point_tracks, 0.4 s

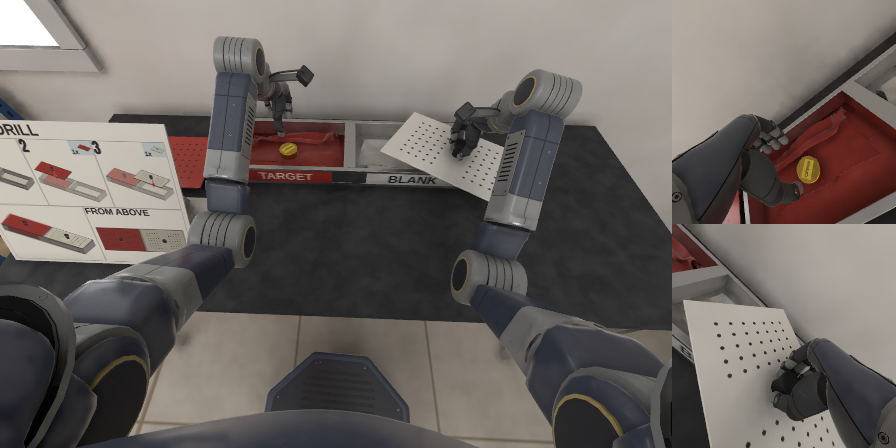R 292 -176 656, 0 54 84, -11 -84 54, 19, tips 15 30 124, 21 64 125, 3 64 126, -13 58 122, -28 60 109. L -131 -255 693, 1 54 84, -9 84 -54, 58, tips 15 -11 124, 21 -83 126, 4 -84 125, -13 -84 122, -27 -86 109. Base. Head 5 57. Camera 572, 0 -54 -84
0: (479.7, 103.6, 0.555)
1: (460.5, 154.8, 0.646)
2: (454.9, 143.6, 0.666)
3: (0.015, 0.030, 0.124)
4: (0.021, 0.064, 0.125)
5: (0.003, 0.064, 0.126)
6: (-0.013, 0.058, 0.122)
7: (-0.028, 0.060, 0.109)
10: (273.2, 74.3, 0.592)
11: (279.9, 132.0, 0.672)
12: (285.8, 112.1, 0.713)
13: (0.015, -0.011, 0.124)
14: (0.021, -0.083, 0.126)
15: (0.004, -0.084, 0.125)
16: (-0.013, -0.084, 0.122)
17: (-0.027, -0.086, 0.109)
base: (0.000, 0.000, 0.000)
head: (0.087, 1.002)

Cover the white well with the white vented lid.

0: (451.7, 90.6, 0.575)
1: (436.9, 139.5, 0.671)
2: (431.2, 133.4, 0.683)
3: (0.016, 0.045, 0.120)
4: (0.020, 0.054, 0.122)
5: (0.004, 0.057, 0.123)
10: (273.2, 74.3, 0.591)
11: (279.9, 132.0, 0.672)
12: (285.8, 112.1, 0.713)
13: (0.015, -0.010, 0.124)
17: (-0.027, -0.085, 0.109)
